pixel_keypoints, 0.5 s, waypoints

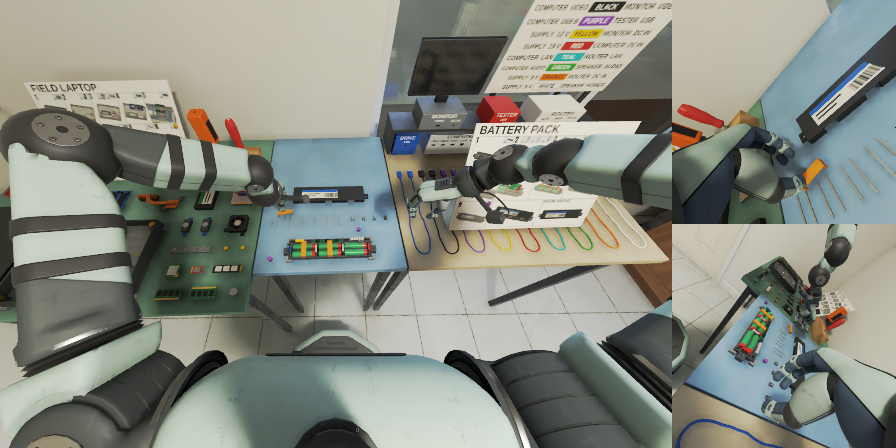R 213 -26 555, -2 53 85, -96 -24 13, 24, tips 13 21 104, 20 57 105, 5 57 105, -8 34 56. L -163 -62 686, 0 53 85, 20 83 -51, 23, tips 13 -22 104, 20 -57 105, 5 -57 105, -8 -34 55. Base. Head 0 58. Camera 608, 0 -53 -85

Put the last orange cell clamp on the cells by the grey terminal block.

R635420478617476481601470483t500501500i500500500m500500500r500500500 L438431515448482510446461516t500500500i500500500m500500500r500500500 B500500500
